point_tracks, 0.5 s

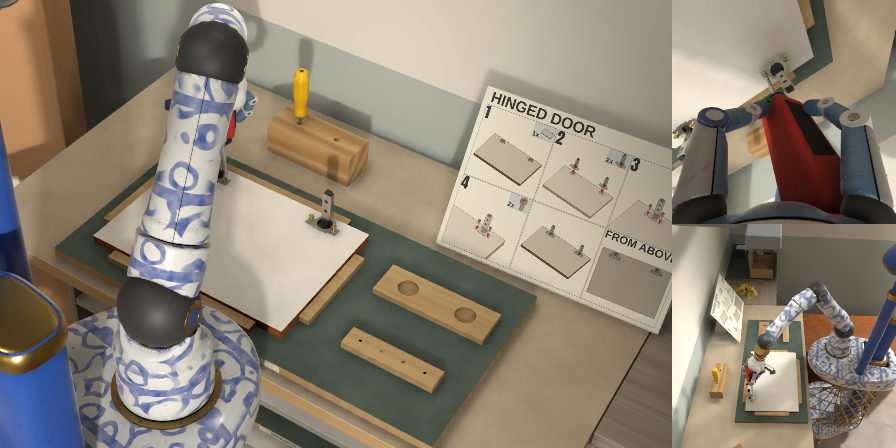R -200 -179 1998, -5 47 88, 4 -88 47, 43, tips 0 -26 145, 26 18 145, -25 18 145. Base. Camera 1411, 4 -73 -68
0: (220.0, 83.9, 1.892)
1: (221.2, 137.7, 1.983)
2: (224.4, 108.2, 2.013)
3: (0.000, -0.026, 0.145)
4: (0.026, 0.018, 0.145)
5: (-0.025, 0.018, 0.145)
base: (0.000, 0.000, 0.000)

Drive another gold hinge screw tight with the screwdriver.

0: (219.9, 86.5, 1.897)
1: (221.4, 137.1, 1.991)
2: (224.0, 114.8, 2.014)
3: (0.000, -0.009, 0.137)
4: (-0.017, 0.002, 0.117)
5: (0.016, 0.000, 0.118)
